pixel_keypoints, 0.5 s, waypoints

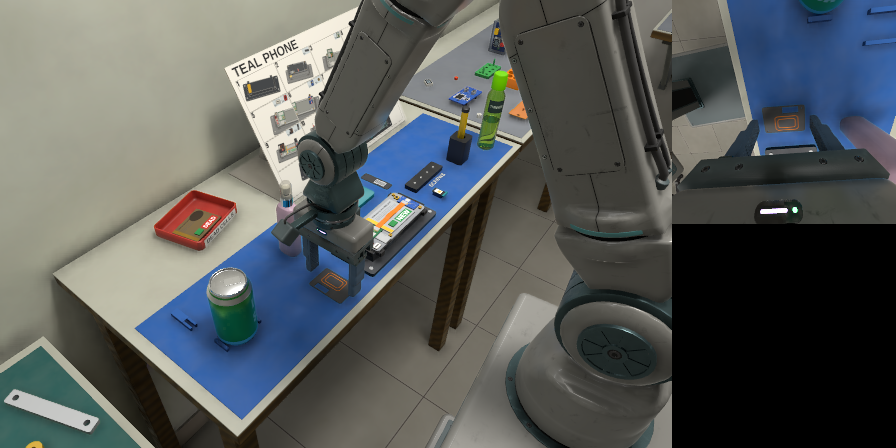R -4 77 802, 0 75 66, -78 -42 47, 72. Base. Camera 1359, 0 -75 -67

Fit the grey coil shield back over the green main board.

R497497514520605514475562513 B500500500
